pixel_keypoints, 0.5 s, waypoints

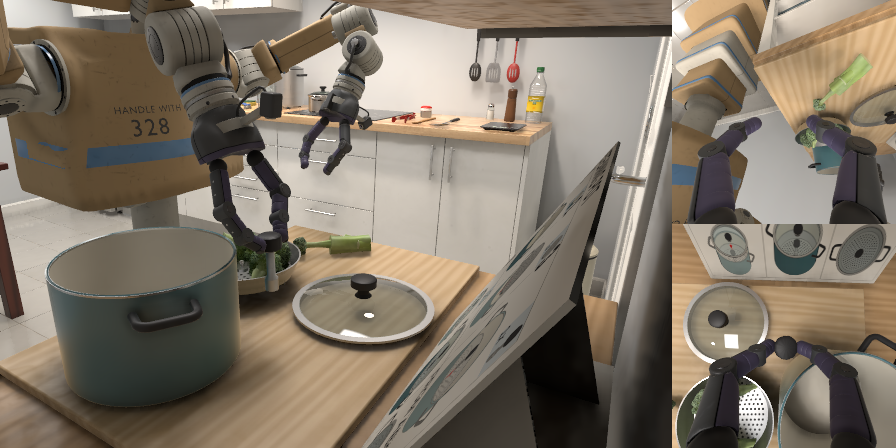R -76 12 544, 39 92 5, -53 27 -80, 21, tips 0 -17 146, 0 21 146. L -37 -116 933, -38 92 -3, 66 25 -71, 52, tips 0 35 146, 0 -34 147. Base. Camera 341, 2 -95 -32

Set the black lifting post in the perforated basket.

R373317659415439645401445673t500516493i500476490 L503326499493415497468405502i500500500 B500500500
